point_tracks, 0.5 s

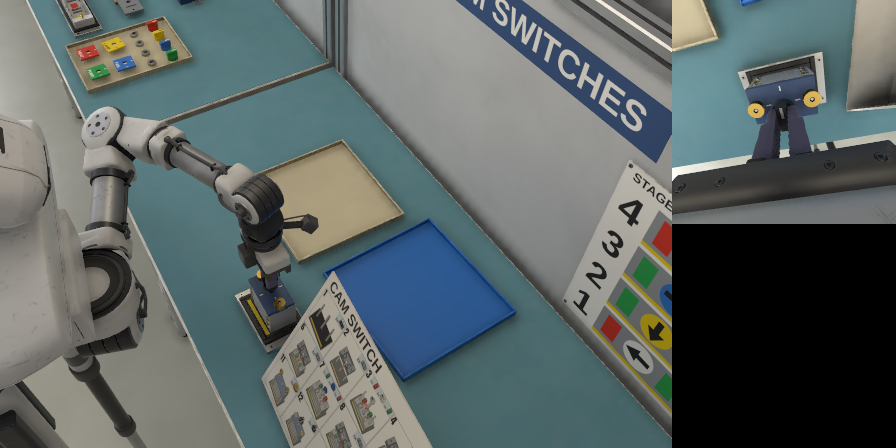R -126 101 1239, 0 63 78, 50 67 -55, 11. Base. Camera 1153, 0 -63 -77
0: (262.6, 237.7, 1.146)
1: (264.3, 271.1, 1.248)
2: (271.6, 282.8, 1.231)
base: (0.000, 0.000, 0.000)

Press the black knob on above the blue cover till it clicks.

0: (263.0, 242.0, 1.157)
1: (266.1, 277.1, 1.255)
2: (270.7, 284.8, 1.244)
